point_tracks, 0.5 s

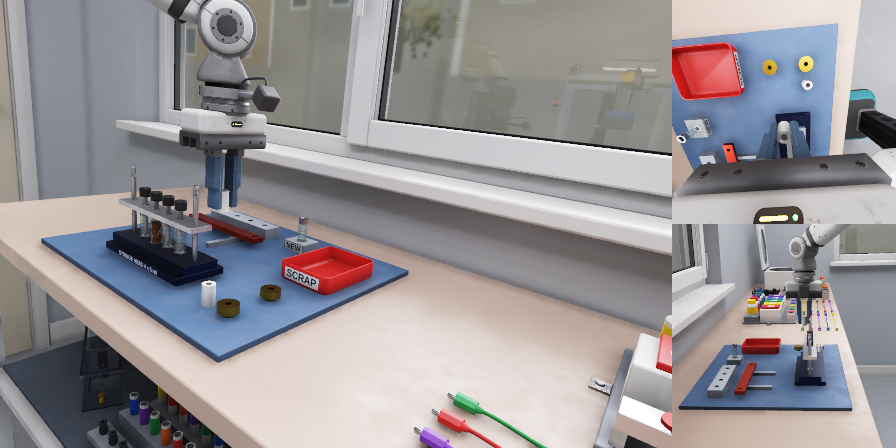R -161 -36 626, -10 96 26, -62 15 -77, 17. Base. Camera 284, 10 -96 -26
0: (224.8, 111.2, 0.594)
1: (232.2, 196.6, 0.640)
2: (210.9, 199.3, 0.612)
base: (0.000, 0.000, 0.000)

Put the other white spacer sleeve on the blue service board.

0: (254.4, 187.4, 0.611)
1: (258.6, 265.7, 0.655)
2: (242.3, 270.6, 0.631)
